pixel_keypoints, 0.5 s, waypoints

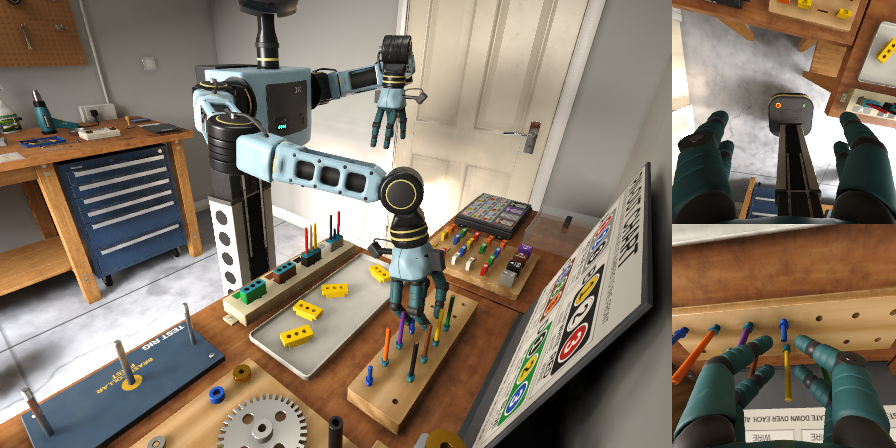R 149 156 588, 21 95 25, 69 -32 65, 21, tips 19 -19 131, 19 19 131, -19 19 131, -19 -19 131. L 148 -240 959, -2 89 46, -48 39 -78, 112, tips 19 66 131, 19 -66 131, -19 -66 131, -19 66 131. Base. Camera 482, 2 -89 -46

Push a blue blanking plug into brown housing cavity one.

R573551515578654517589637511i500500500m500500500r500500500 L556303500 B500500500
